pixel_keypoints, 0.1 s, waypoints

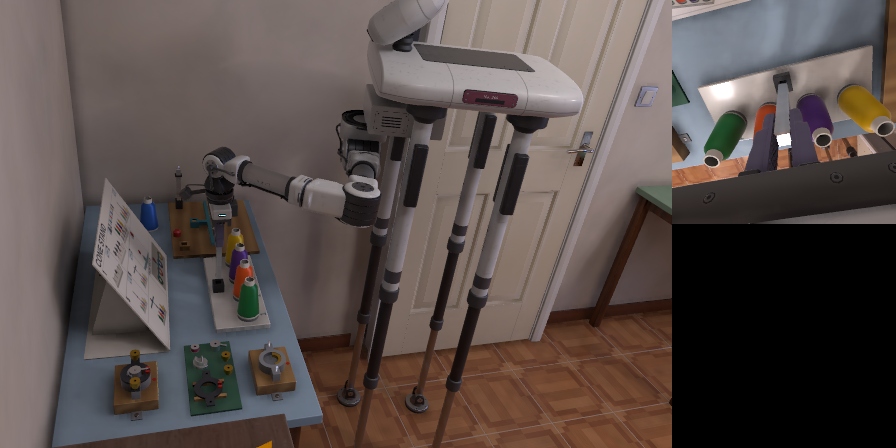R -307 43 1538, -11 86 49, -28 -50 82, 13. Base. Camera 998, 11 -87 -49

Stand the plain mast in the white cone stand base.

R383464501384527504382521497 B500500500
